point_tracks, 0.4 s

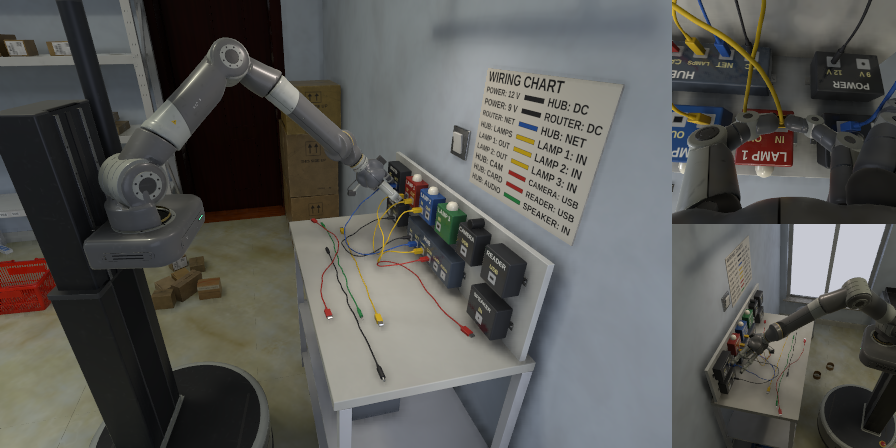R 208 -95 1287, 70 55 45, -22 -43 87, 6, tips 0 -18 157, 30 126 156, 0 11 160, -30 108 170. Camera 671, -1 -89 -45
0: (372.0, 174.8, 1.233)
1: (396.1, 197.2, 1.275)
2: (393.4, 194.5, 1.298)
3: (0.000, -0.018, 0.157)
4: (0.030, 0.126, 0.156)
5: (0.000, 0.011, 0.160)
6: (-0.030, 0.108, 0.170)

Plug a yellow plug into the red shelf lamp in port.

0: (372.2, 177.8, 1.241)
1: (399.2, 196.6, 1.279)
2: (397.1, 194.6, 1.297)
3: (0.000, -0.011, 0.154)
4: (0.030, 0.127, 0.155)
5: (0.000, -0.001, 0.155)
6: (-0.030, 0.114, 0.166)
